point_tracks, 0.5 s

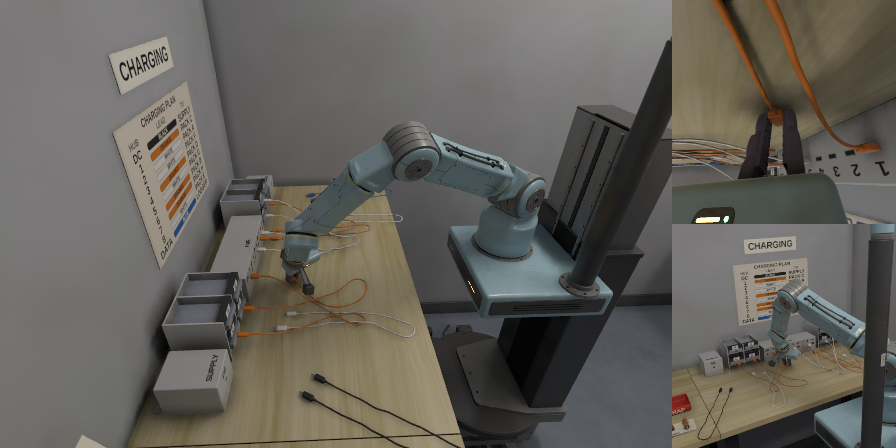R -128 150 1048, -23 63 74, -75 37 -55, 14. Base. Camera 707, -2 -84 -54
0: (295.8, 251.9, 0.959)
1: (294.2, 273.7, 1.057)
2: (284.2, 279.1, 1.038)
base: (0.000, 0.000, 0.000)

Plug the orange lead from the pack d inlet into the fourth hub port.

0: (298.6, 231.8, 0.919)
1: (292.6, 258.1, 1.011)
2: (287.0, 261.6, 0.998)
